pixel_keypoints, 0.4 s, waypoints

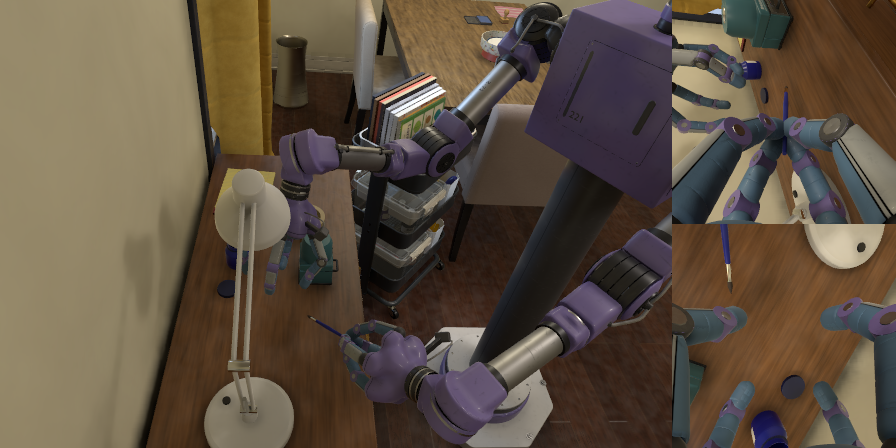R -128 107 1039, -23 92 33, -97 -25 1, 104, tips 0 -62 179, 61 0 179, 0 62 179, -61 0 179. L 31 231 946, -57 -17 80, 75 30 60, 1, tips 0 11 179, 10 -1 179, 0 -10 179, -11 0 179. Camera 926, 8 -73 -68

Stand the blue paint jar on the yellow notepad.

R417448569428528585378492588t500500500i500500500m500500500r500500500 L538636416513637437507630446t500485490i479502486m498521486r523501485
